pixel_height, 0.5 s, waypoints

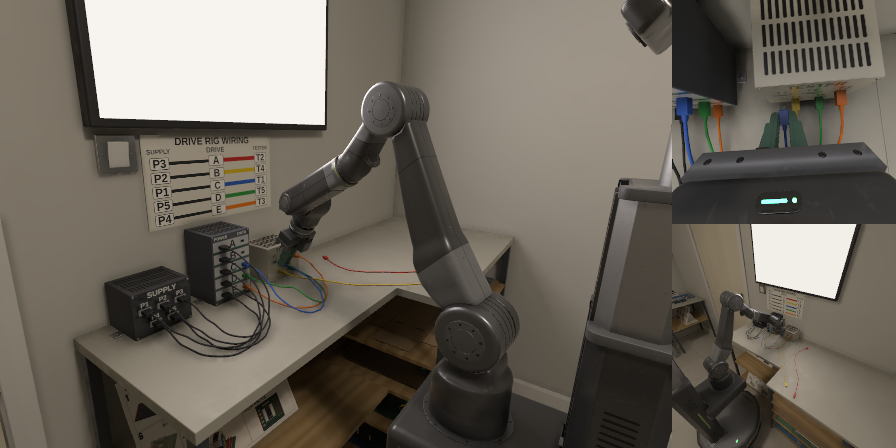R -146 386 1052, -40 87 28, 58 0 82, 13. Base. Camera 459, 0 25 97, 100 -2 0

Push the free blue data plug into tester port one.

R281260073500500500487 B500500500
